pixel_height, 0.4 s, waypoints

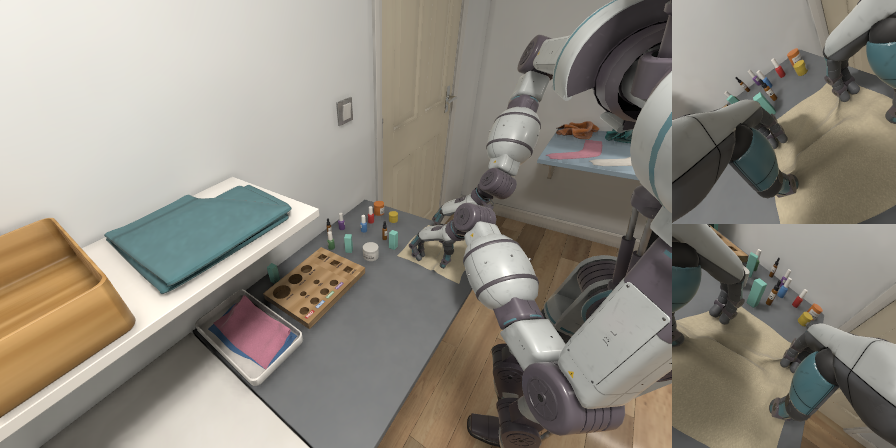R 368 734 952, 0 100 0, -84 0 55, 60, tips 21 18 153, 30 98 155, 6 98 155. L 263 734 817, -1 100 1, 75 1 -66, 60, tips 21 -18 153, 30 -98 154, 6 -98 154. Base. Camera 755, -5 57 82, 100 9 0

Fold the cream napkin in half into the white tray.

R450232018500500500488t501508500i500493500m500493500 L431258018500500500489t501493500i500506500m500506500 B500500500
